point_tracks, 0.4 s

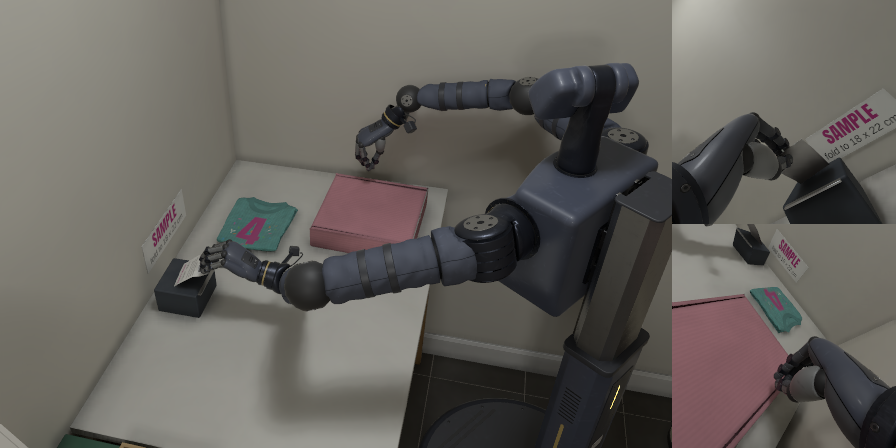R 96 -166 1984, 0 77 63, -99 9 -11, 0, tips 14 42 124, 22 51 126, 4 50 125, -12 51 121, -28 53 109. L -304 88 1668, -88 21 43, 42 76 49, 0, tips 15 -42 123, 21 -53 125, 4 -52 125, -12 -47 120, -27 -50 110. Base. Camera 1264, 0 -77 -63
0: (370.4, 127.6, 1.908)
1: (372.6, 163.8, 1.985)
2: (365.7, 164.4, 1.983)
3: (0.014, 0.042, 0.124)
4: (0.022, 0.051, 0.126)
5: (0.004, 0.050, 0.125)
6: (-0.012, 0.051, 0.121)
7: (-0.028, 0.053, 0.109)
10: (248.6, 250.4, 1.616)
11: (209.1, 263.3, 1.673)
12: (204.8, 257.1, 1.663)
13: (0.015, -0.042, 0.123)
14: (0.021, -0.053, 0.125)
15: (0.004, -0.052, 0.125)
16: (-0.012, -0.047, 0.120)
17: (-0.027, -0.050, 0.110)
base: (0.000, 0.000, 0.000)

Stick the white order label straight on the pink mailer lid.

0: (370.4, 127.6, 1.908)
1: (372.7, 163.9, 1.985)
2: (365.7, 164.4, 1.983)
3: (0.015, 0.045, 0.123)
4: (0.021, 0.048, 0.125)
10: (248.5, 250.2, 1.616)
11: (209.0, 263.1, 1.672)
12: (204.7, 256.9, 1.662)
13: (0.015, -0.053, 0.119)
14: (0.021, -0.045, 0.122)
15: (0.005, -0.045, 0.121)
